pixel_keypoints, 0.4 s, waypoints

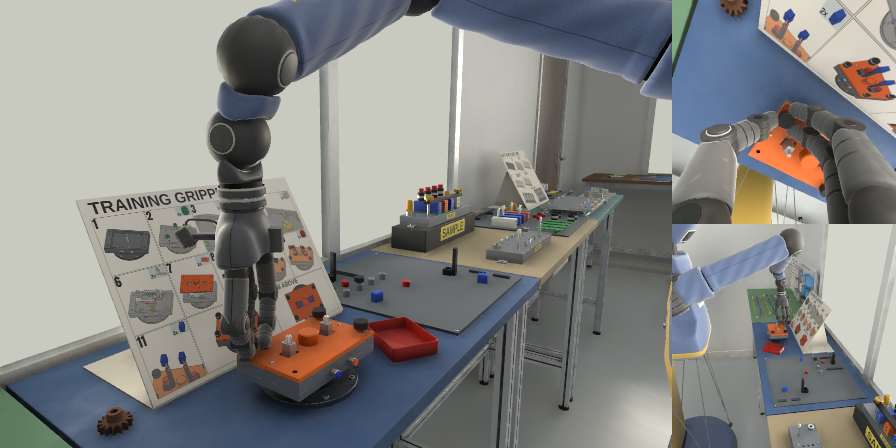R -115 153 611, 1 98 22, 9 -22 97, 10, tips 0 -18 176, 15 16 177, -15 14 177. Base. Camera 342, -1 -98 -19

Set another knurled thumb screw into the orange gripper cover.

R405539505404671519418665490t500513495i500490496m500492497 B500500500
